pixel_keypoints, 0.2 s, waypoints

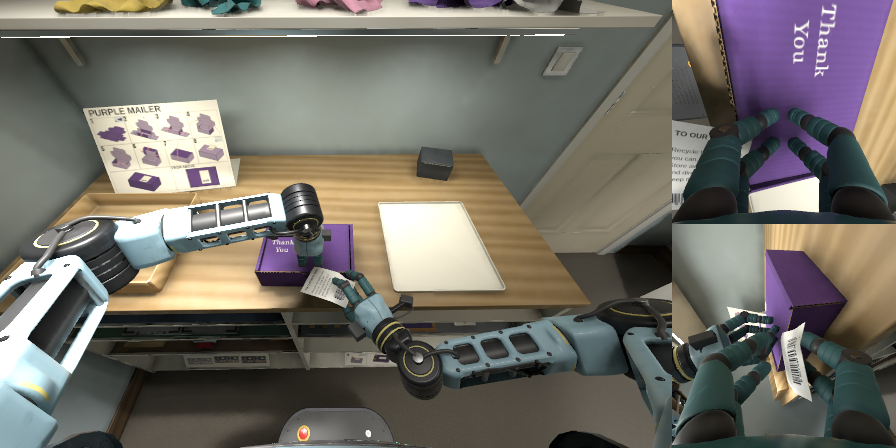R 21 142 551, -51 -41 76, 13 83 53, 30, tips 18 -23 131, 19 23 131, -19 23 131, -19 -23 131. L -60 73 620, 0 45 89, 1 -89 45, 8, tips 19 11 131, 19 -12 131, -19 -12 131, -19 12 131. Base. Head 0 49. Camera 610, 0 -66 -75

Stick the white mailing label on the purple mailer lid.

R552643512507581484510606496t500500500i500499500m500500500r500500500 L471515508476532510476555501t500500500i500488503m500487504r500500500 B500500500 E500499
